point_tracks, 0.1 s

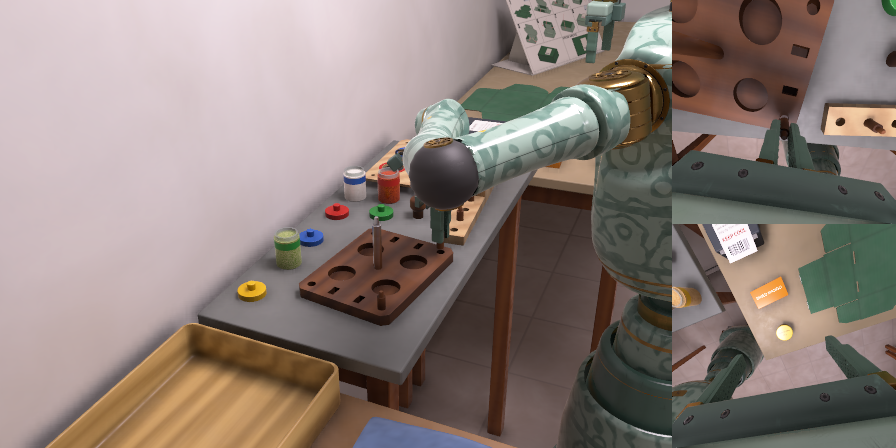R 626 -412 1713, 6 88 48, 57 -42 71, 110. L 191 17 1313, 6 88 47, 57 -42 71, 13. Base. Camera 705, -5 -88 -47
0: (603.8, -1.4, 1.656)
1: (589.1, 57.3, 1.667)
2: (606.0, 43.6, 1.759)
10: (440.5, 172.3, 1.257)
11: (443.7, 228.6, 1.325)
12: (435.4, 236.1, 1.301)
base: (0.000, 0.000, 0.000)

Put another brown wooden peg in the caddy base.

0: (603.8, -1.4, 1.656)
1: (589.1, 57.3, 1.667)
2: (605.9, 43.6, 1.759)
10: (441.4, 174.2, 1.257)
11: (443.5, 230.8, 1.324)
12: (436.4, 237.2, 1.305)
